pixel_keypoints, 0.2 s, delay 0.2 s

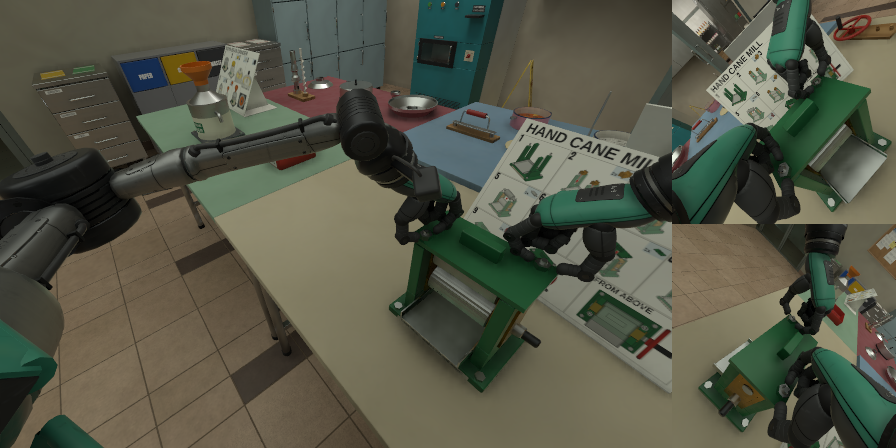R 284 60 403, 6 78 62, -77 -36 52, 14, tips 18 27 106, 17 68 108, 7 43 72, -10 40 61, -22 40 55. L 139 21 461, 5 77 63, -92 28 -26, 15, tips 18 -26 107, 17 -68 108, 6 -43 72, -10 -40 62, -22 -39 56. Base. Head 26 33. Camera 1307, -5 -77 -64

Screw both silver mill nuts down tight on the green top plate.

R742453500713559527688564477t500500500i500499500m500501503r500499504l500500502 L599418494585528482588510508t500499499i500501500m500500502r500500503l500500503 B500500500
